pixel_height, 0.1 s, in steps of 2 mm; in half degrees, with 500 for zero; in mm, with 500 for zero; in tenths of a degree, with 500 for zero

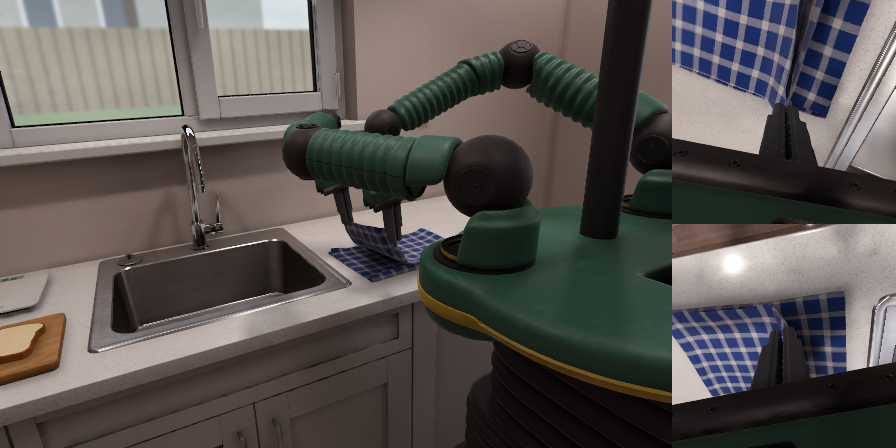R 118 330 934, 11 96 26, -86 22 -46, 3. L 13 334 1095, 16 97 16, -86 22 -46, 3. Base. Camera 1339, -2 30 95, 100 5 0

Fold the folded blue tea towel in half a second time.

R387247491506499490497 L340229489506499490497
